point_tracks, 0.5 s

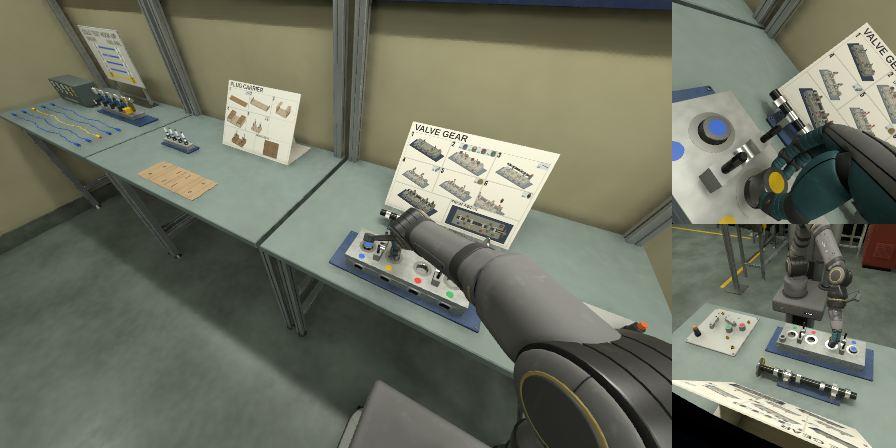R 162 68 658, -1 70 71, 34 -67 66, 23, tips 13 22 104, 20 58 105, 6 58 105. Base. Camera 596, 0 -71 -71
0: (404.4, 216.0, 0.573)
1: (393.7, 254.2, 0.644)
2: (396.6, 242.5, 0.672)
3: (0.013, 0.022, 0.104)
4: (0.020, 0.058, 0.105)
5: (0.006, 0.058, 0.105)
base: (0.000, 0.000, 0.000)

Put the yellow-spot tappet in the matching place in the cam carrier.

0: (403.2, 219.8, 0.582)
1: (393.7, 255.0, 0.658)
2: (395.5, 247.4, 0.676)
3: (0.015, 0.037, 0.100)
4: (0.019, 0.051, 0.103)
5: (0.005, 0.049, 0.102)
